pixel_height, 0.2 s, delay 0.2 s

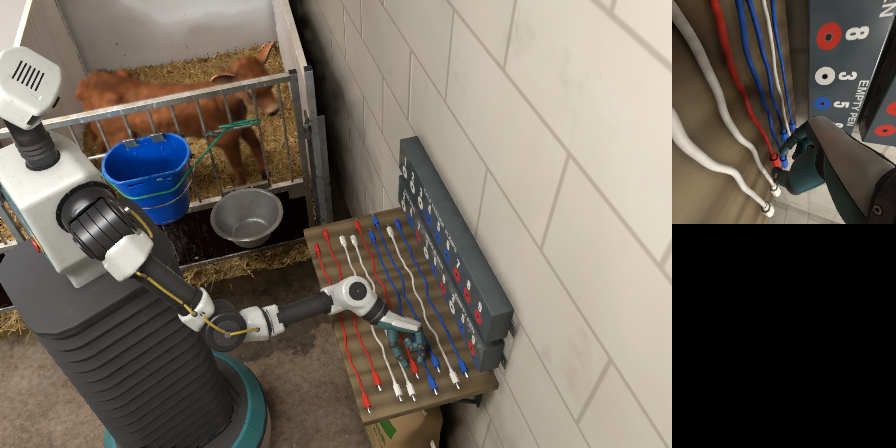R 110 1327 758, 19 69 -69, 96 0 26, 10, tips 15 29 124, 15 65 125, 6 43 75, -10 40 66, -22 39 60. Base. Camera 1350, -4 74 67, 100 5 0

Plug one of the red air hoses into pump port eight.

R411362011500500500499t500500500i500500500m500500500r500500500l500500500 B500500500
